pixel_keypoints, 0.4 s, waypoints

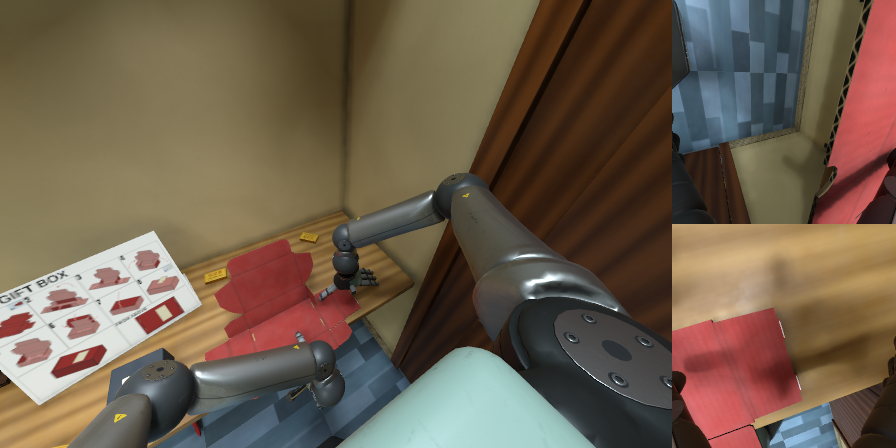R 45 238 844, 7 58 81, 94 -32 15, 126, tips 0 -101 125, 23 102 129, 0 102 129, -23 102 129. L -77 452 735, -25 37 90, -45 -86 23, 126, tips 0 104 124, 23 -102 128, 0 -102 128, -23 -102 128. Base. Camera 1549, 0 -75 -66

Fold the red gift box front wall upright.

R511573495492605493529582499t500499499i500500500m500500500r500500500 L481722512465681513485751498t500474516i500500500m500500500r500500500 B500500500
